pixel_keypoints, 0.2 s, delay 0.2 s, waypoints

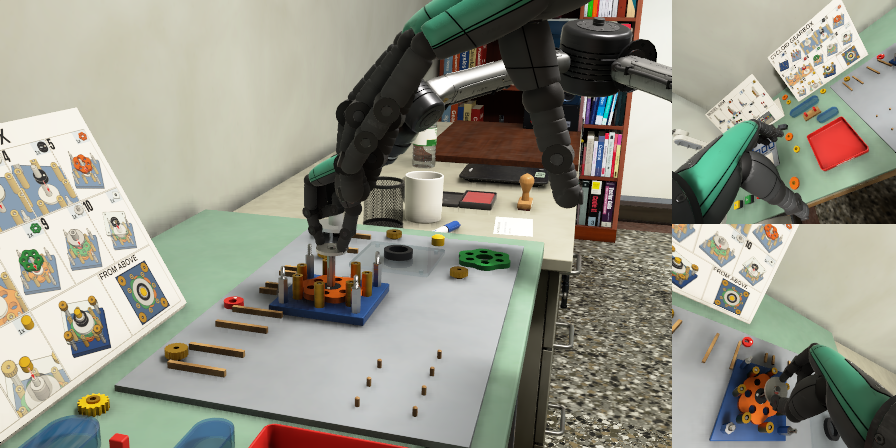R -7 19 1026, -3 96 29, -80 -20 56, 12, tips 16 28 125, 15 65 126, 7 45 63, -10 43 56, -22 42 51. L 73 -25 445, -1 96 28, 98 7 -21, 96, tips 15 12 123, 21 -106 124, 4 -106 125, -13 -107 122, -28 -104 102. Base. Camera 408, 1 -96 -28

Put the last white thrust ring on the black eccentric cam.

R497398504500531506488527500t500513495i502485495m500499500r500500500l501498501 L635124501726442501526425501 B500500500
